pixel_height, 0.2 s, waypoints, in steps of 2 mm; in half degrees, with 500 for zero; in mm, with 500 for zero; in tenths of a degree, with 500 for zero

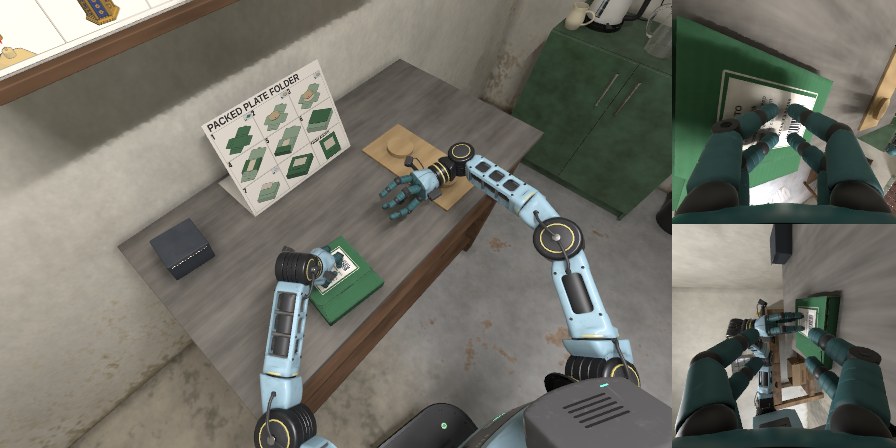R 135 768 581, -85 27 -46, 21 96 16, 50, tips 18 -33 131, 19 33 131, -19 33 132, -19 -33 131. L -18 868 456, 30 83 46, 46 -55 70, 8, tips 19 11 131, 19 -13 132, -19 -13 132, -19 11 131. Base. Camera 1745, 0 83 56, 100 0 0

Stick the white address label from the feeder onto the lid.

R388203488500500500501t500500500i500500500m500500500r500500500 L334258444501500499499t500500500i500500500m500500501r500500499 B500500500
